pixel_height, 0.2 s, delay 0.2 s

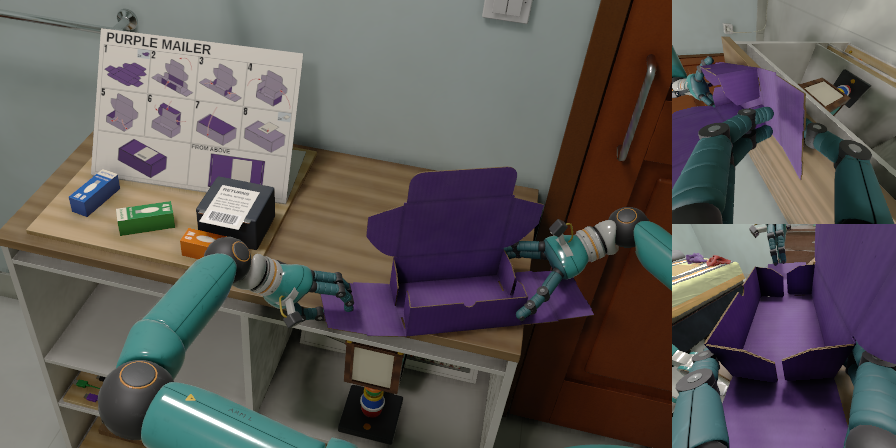R 341 953 984, -89 40 -21, -23 0 97, 126, tips 0 -79 144, 12 74 147, -12 66 146. L 37 951 909, 73 64 23, -66 75 -1, 24, tips 0 21 145, 12 -19 146, -12 -20 147. Base. Camera 995, 2 64 76, 100 -4 0

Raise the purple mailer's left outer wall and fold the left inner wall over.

R505281042500500500490t500505502i500500500m500493501 L348280092500500501499t500500500i500500500m500500500 B500500500
